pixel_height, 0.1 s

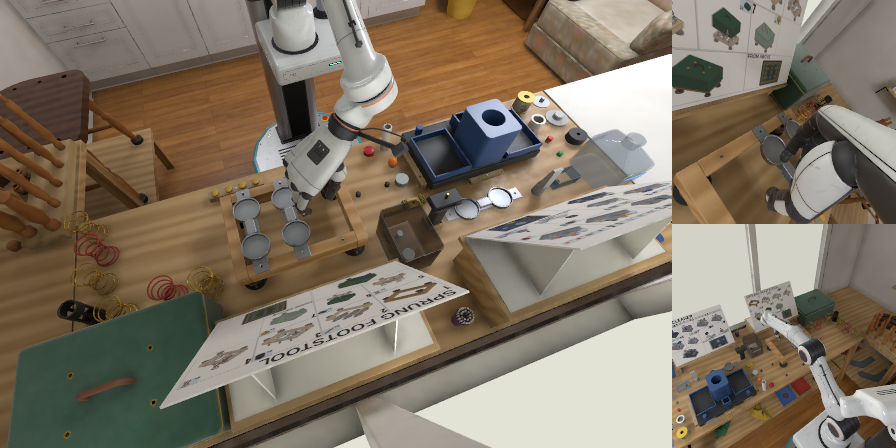R -56 626 386, -7 99 8, -76 0 -65, 26, tips 22 33 176, 22 100 178, 8 62 105, -14 57 94, -30 56 85. Base. Camera 798, -2 89 46, 100 2 0

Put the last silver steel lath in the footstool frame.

R339195180499489497499t500500500i500500500m500500500r500500500l500500500 B500500500
